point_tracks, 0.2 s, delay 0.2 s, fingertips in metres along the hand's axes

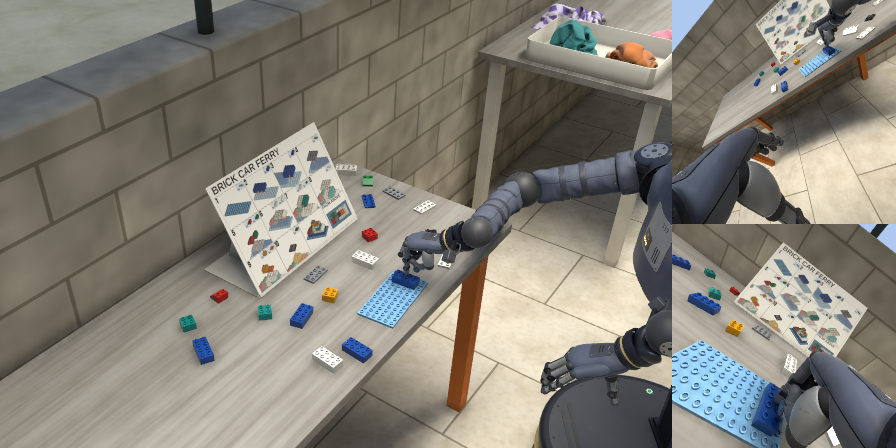R 177 115 1815, -28 74 62, -82 -52 25, 0, tips 21 44 80, 17 47 124, 6 43 74, -10 40 66, -22 38 60. L 448 303 1336, 0 82 57, 91 24 -34, 96, tips 15 12 123, 21 -106 124, 4 -106 125, -13 -107 122, -28 -104 102. Base. Camera 1177, 0 -82 -57
0: (423.5, 234.3, 1.742)
1: (409.6, 271.6, 1.813)
2: (402.9, 267.3, 1.818)
3 thumb: (0.021, 0.044, 0.080)
4 index: (0.017, 0.047, 0.124)
5 middle: (0.006, 0.043, 0.074)
6 ring: (-0.010, 0.040, 0.066)
7 little: (-0.022, 0.038, 0.060)
10: (593.7, 341.1, 1.267)
11: (613.1, 399.1, 1.316)
12: (548.2, 378.9, 1.356)
13 thumb: (0.015, 0.012, 0.123)
14 index: (0.021, -0.106, 0.124)
15 middle: (0.004, -0.106, 0.125)
16 ring: (-0.013, -0.107, 0.122)
17 little: (-0.028, -0.104, 0.102)
base: (0.000, 0.000, 0.000)

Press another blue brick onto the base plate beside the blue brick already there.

0: (423.2, 238.7, 1.749)
1: (409.2, 275.6, 1.820)
2: (402.5, 271.3, 1.825)
3 thumb: (0.021, 0.044, 0.081)
4 index: (0.017, 0.048, 0.125)
7 little: (-0.022, 0.039, 0.060)
10: (593.6, 341.1, 1.267)
11: (613.0, 399.1, 1.316)
12: (548.1, 379.0, 1.356)
